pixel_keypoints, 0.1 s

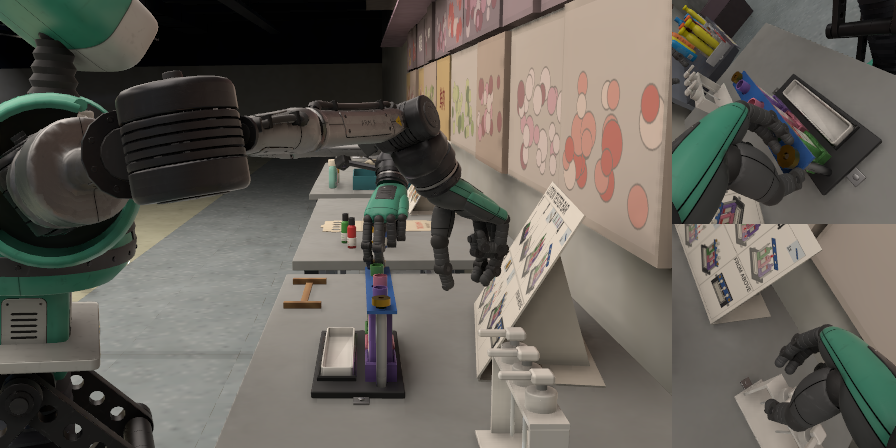R 164 66 950, 1 99 17, 87 -10 49, 38, tips 15 20 125, 24 74 125, 7 74 126, -10 40 66, -22 40 59. L 76 63 1344, 3 99 16, 27 -16 95, 28, tips 20 -26 124, 24 -70 125, 5 -67 123, -10 -41 58, -22 -41 53. Base. Camera 1297, -1 -98 -17

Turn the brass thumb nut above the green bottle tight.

R629437499t500500500m500500500r500500500l500500500 L539452498544546502537556495t496504501i499499501m502487503r500501504l500501504 B500500500
